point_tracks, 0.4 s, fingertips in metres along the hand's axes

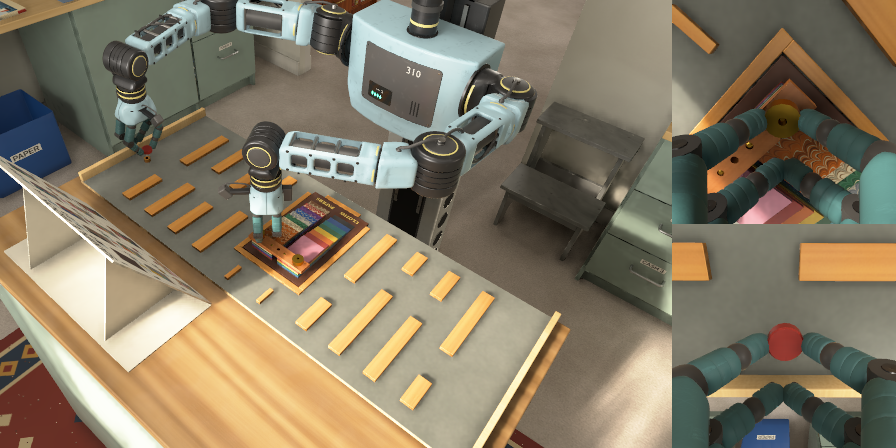R -463 -192 1248, -13 66 74, -61 54 -58, 18, tips 18 -16 131, 19 18 131, -19 6 127, -19 -7 127. L -141 14 1094, -6 70 72, -8 -72 69, 17, tips 19 15 131, 19 -17 131, -19 -5 128, -19 6 128. Base. Camera 862, 6 -70 -71
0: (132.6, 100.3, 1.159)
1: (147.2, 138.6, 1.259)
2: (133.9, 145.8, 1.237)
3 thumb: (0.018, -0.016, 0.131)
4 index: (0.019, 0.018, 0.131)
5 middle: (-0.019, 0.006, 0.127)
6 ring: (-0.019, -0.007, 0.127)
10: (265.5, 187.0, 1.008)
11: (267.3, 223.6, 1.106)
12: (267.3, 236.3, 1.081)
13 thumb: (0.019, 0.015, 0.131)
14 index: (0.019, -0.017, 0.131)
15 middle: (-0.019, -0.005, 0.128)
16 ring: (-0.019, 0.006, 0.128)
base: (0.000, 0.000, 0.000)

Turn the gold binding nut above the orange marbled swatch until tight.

0: (132.7, 100.3, 1.159)
1: (144.7, 139.9, 1.255)
2: (136.6, 144.3, 1.241)
3 thumb: (0.018, -0.005, 0.127)
4 index: (0.019, 0.001, 0.124)
5 middle: (-0.019, 0.002, 0.125)
6 ring: (-0.019, -0.003, 0.125)
10: (265.8, 187.1, 1.006)
11: (267.9, 226.5, 1.099)
12: (267.1, 234.1, 1.084)
13 thumb: (0.018, -0.004, 0.122)
14 index: (0.019, 0.010, 0.117)
15 middle: (-0.019, 0.014, 0.116)
16 ring: (-0.019, -0.014, 0.116)
